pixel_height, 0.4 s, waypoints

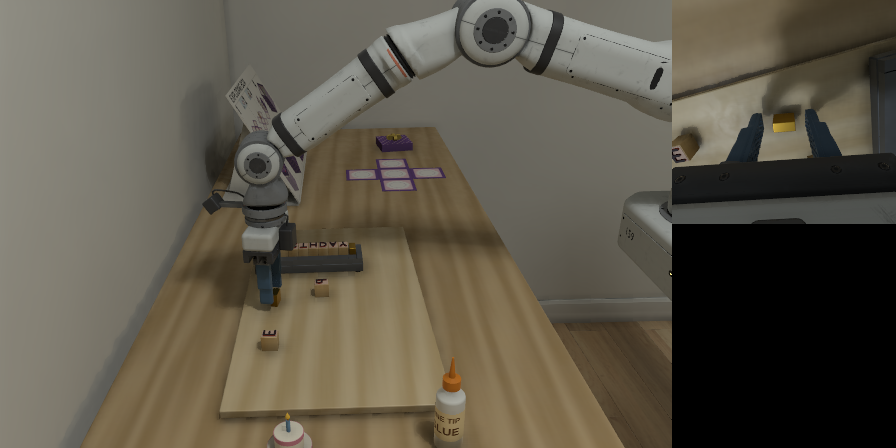R -119 501 888, 0 100 0, 16 0 99, 44. Base. Camera 543, -1 40 92, 100 2 0

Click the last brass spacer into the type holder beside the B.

R270289038 B500500500
